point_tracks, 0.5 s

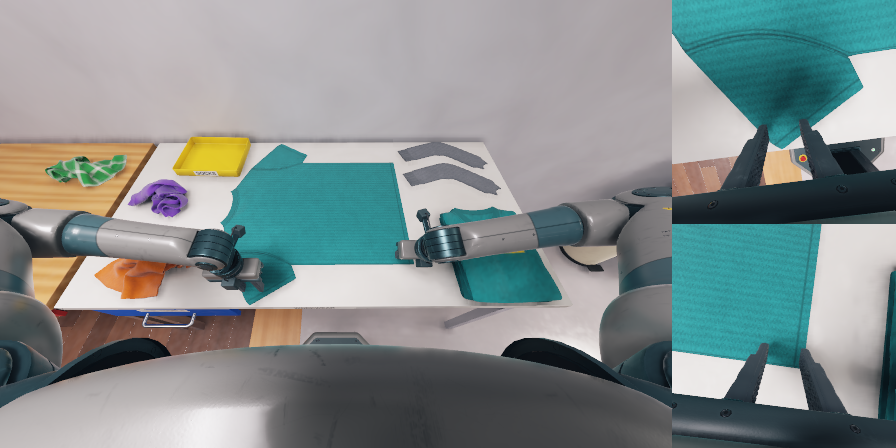R 229 100 732, -1 22 98, 100 0 1, 44. L -254 191 678, 0 54 84, 100 -1 1, 44. Base. Head 0 57. Camera 1516, 0 -54 -84
0: (418.9, 249.8, 0.615)
1: (395.4, 253.6, 0.732)
2: (414.9, 253.5, 0.733)
10: (236.3, 272.1, 0.577)
11: (261.5, 285.9, 0.678)
12: (240.3, 286.1, 0.678)
base: (0.000, 0.000, 0.000)
head: (0.001, 1.000)

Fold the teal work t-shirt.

0: (417.3, 251.6, 0.624)
1: (394.6, 255.1, 0.741)
2: (413.9, 254.8, 0.742)
10: (237.6, 274.1, 0.586)
11: (262.3, 287.4, 0.688)
12: (241.4, 287.6, 0.687)
head: (-0.001, 0.999)
